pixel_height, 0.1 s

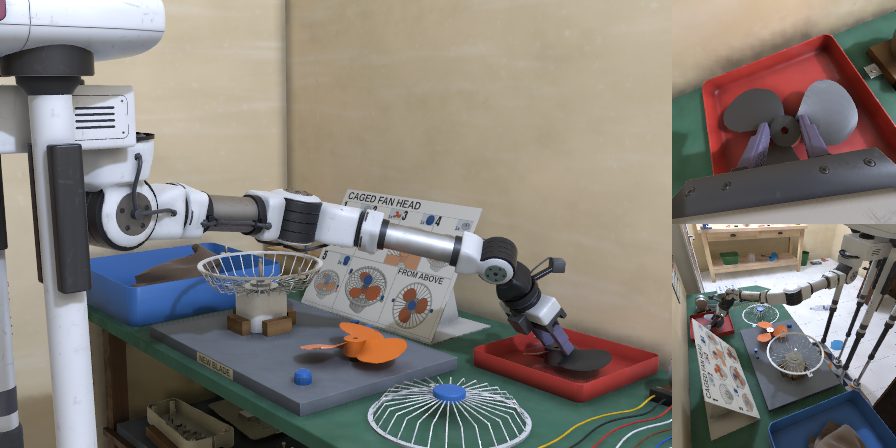R 406 479 1468, 57 77 29, 48 -2 -88, 41. Base. Camera 530, 0 17 99, 100 0 0

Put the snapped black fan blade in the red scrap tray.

R555349039500500500490
